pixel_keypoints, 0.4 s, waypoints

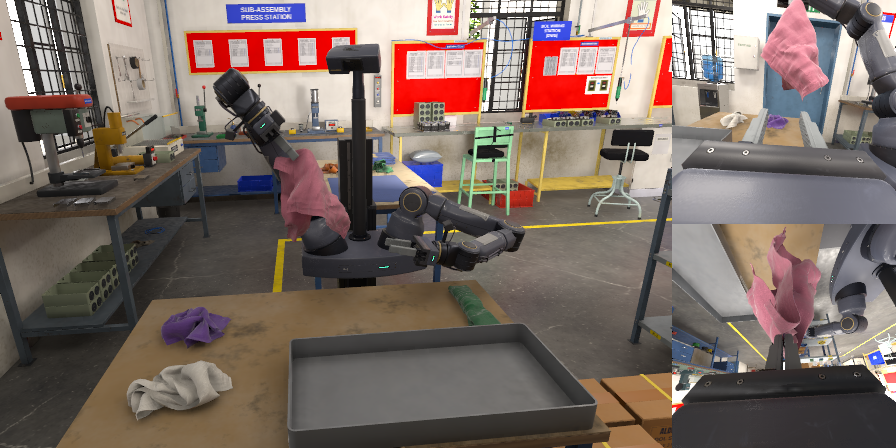R -111 -181 1133, 65 70 29, -9 -31 95, 3. L 157 61 1228, -98 -15 -14, -9 -31 94, 45. Base. Camera 665, -3 -95 -32

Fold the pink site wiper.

R423344500456394503456393496 L593542501552524496556536502 B500500500
